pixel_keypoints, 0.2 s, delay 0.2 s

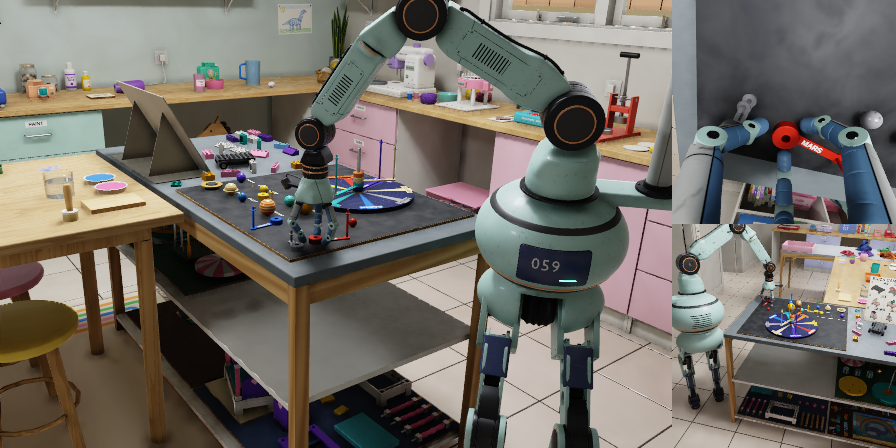R -50 30 1537, -2 94 34, 92 -11 37, 42, tips 0 -28 146, 25 15 146, -26 15 146. Base. Camera 1331, 2 -94 -34

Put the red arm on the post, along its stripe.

R478445501468520502489515500t500504500i496497500m504498500 B500500500
